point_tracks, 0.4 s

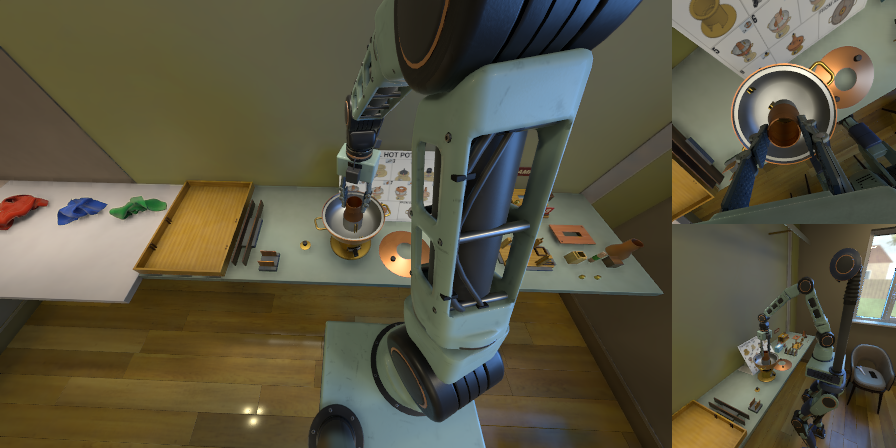R 56 -64 682, 0 58 82, 94 28 -21, 49. Base. Camera 1493, 0 -58 -81
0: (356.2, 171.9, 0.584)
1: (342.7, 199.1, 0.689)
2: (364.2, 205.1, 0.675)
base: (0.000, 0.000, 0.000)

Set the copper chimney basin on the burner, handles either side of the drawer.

0: (356.2, 178.2, 0.601)
1: (344.1, 204.2, 0.704)
2: (362.2, 209.4, 0.693)
